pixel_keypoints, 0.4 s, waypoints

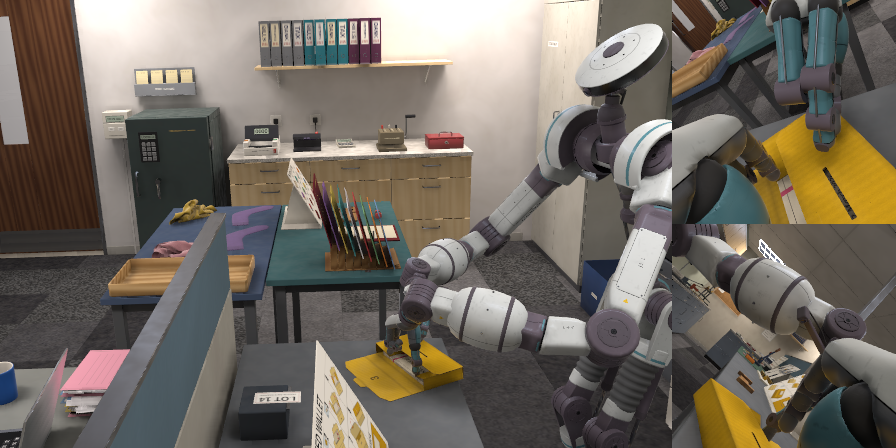R 242 310 1897, -16 89 -43, 7 -42 -90, 17, tips 21 32 153, 23 84 155, 9 54 93. L 181 369 1841, 1 96 29, 45 26 -86, 77, tips 23 9 151, 22 -121 155, 9 -54 93. Base. Camera 1714, -3 -96 -28

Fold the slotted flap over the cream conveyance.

R587610502582672508585664496t503475502i500500500m500500500 L565637498573707501556686497t504500500i501503501m500500499 B500500500
